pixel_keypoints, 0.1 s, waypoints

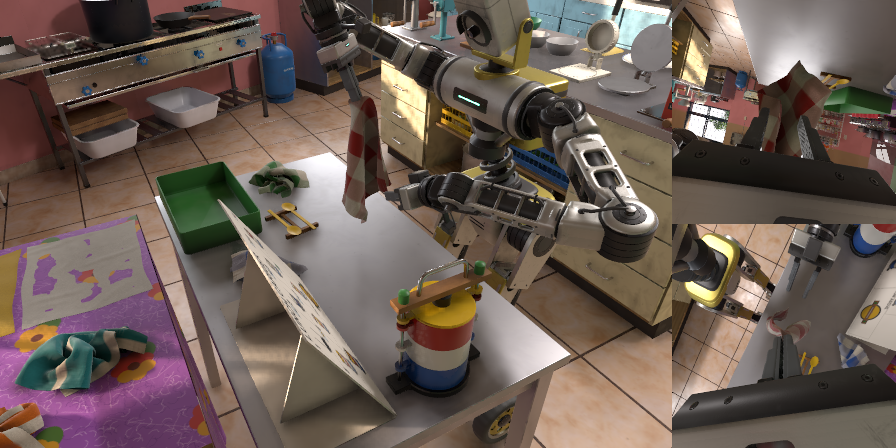R 44 -289 1122, 37 84 39, -39 52 -76, 2. L 144 -72 1154, -42 -4 90, -87 31 -39, 41. Base. Camera 757, -4 -83 -56

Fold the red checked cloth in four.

R498228500520305498518308502 L590453510550455510569445507 B499500500
